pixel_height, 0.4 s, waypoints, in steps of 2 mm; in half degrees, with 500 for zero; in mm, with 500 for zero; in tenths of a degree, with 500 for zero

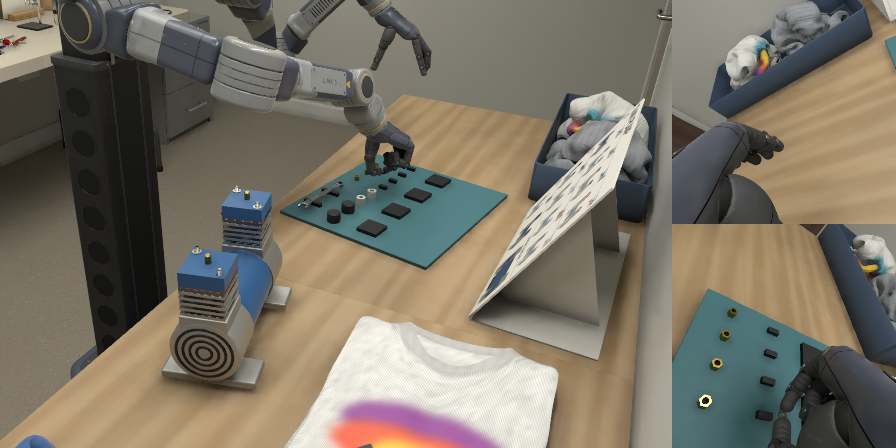R 126 584 1261, 0 100 0, 80 0 60, 0, tips 18 35 106, 19 55 108, 7 43 69, -10 41 61, -21 40 56. L 171 452 1584, 0 100 0, -99 0 15, 96, tips 15 12 123, 21 -106 124, 4 -106 125, -13 -107 122, -28 -104 102. Base. Camera 1425, 2 49 87, 100 -5 0

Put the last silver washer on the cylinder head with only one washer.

R359178449500500500501t500502499i501498499m500500500r500500500l500500500 L398067487500500500500 B500500500
